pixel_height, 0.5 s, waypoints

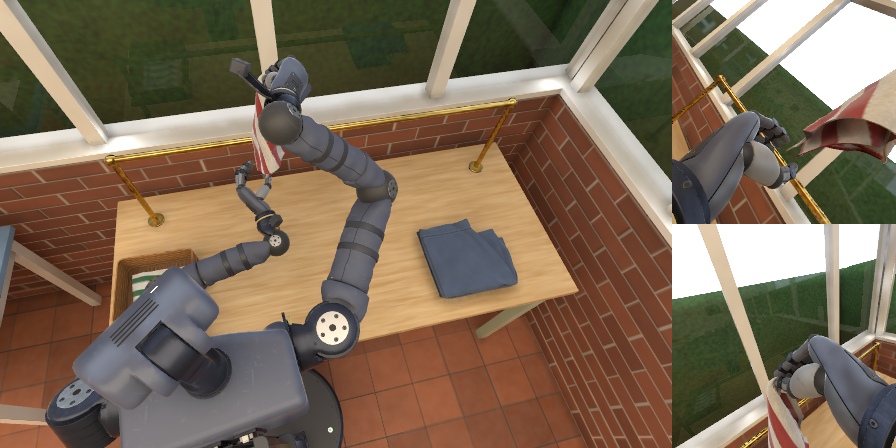R -121 542 667, -51 57 64, 62 -28 73, 0, tips 14 39 125, 21 50 125, 4 50 126, -13 47 122, -27 49 109. L -192 857 668, 19 -14 97, 96 25 -15, 32, tips 16 -23 124, 21 -71 125, 4 -71 125, -12 -70 121, -27 -72 110. Base. Camera 1273, 3 87 50, 100 -3 0

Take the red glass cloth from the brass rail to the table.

R269075731t504524491i499487494m500492496r500500500l500500500 L257158437499500500497t500498500i500501500m500502500r500499500l500501500 B500500500
